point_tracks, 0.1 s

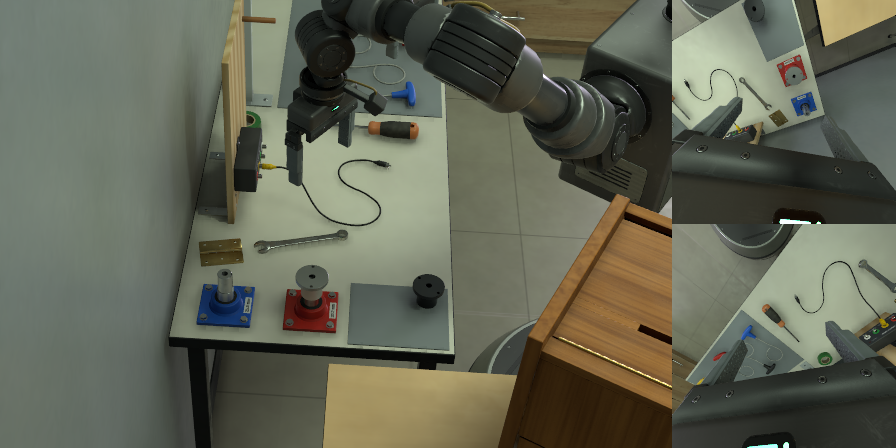R 135 -340 2026, -4 73 69, -59 54 -60, 110. L -23 -102 1714, -4 73 69, -62 52 -59, 110. Camera 1425, 4 -73 -69
0: (415.5, -23.0, 1.943)
1: (429.3, 19.7, 2.064)
2: (389.5, 51.2, 1.987)
10: (322.0, 93.1, 1.632)
11: (292.5, 177.4, 1.676)
12: (345.7, 135.8, 1.752)

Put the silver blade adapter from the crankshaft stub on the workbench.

10: (320.2, 115.3, 1.652)
11: (290.3, 195.4, 1.701)
12: (344.8, 158.5, 1.768)
